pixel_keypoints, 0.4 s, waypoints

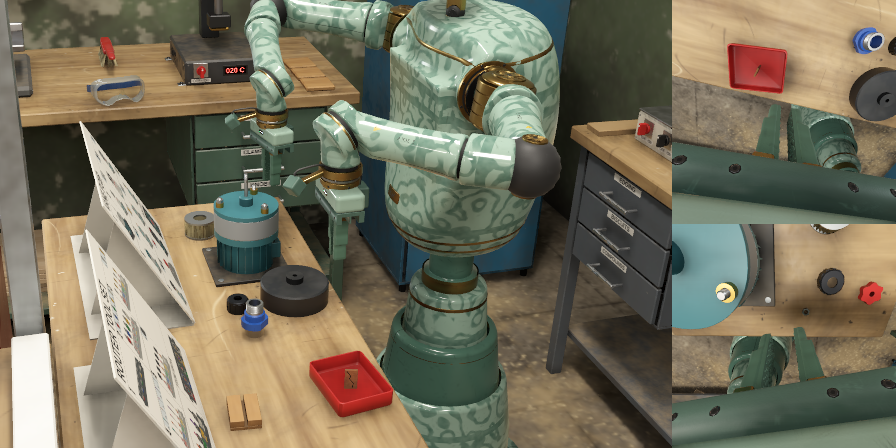R -138 -100 2047, -4 89 44, -51 -40 76, 23. L 2 42 1572, -3 89 45, -32 -43 84, 10. Base. Camera 979, 4 -89 -45

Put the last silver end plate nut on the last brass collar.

R436405542444483544428475537 L503437500497529501503544499 B500500500
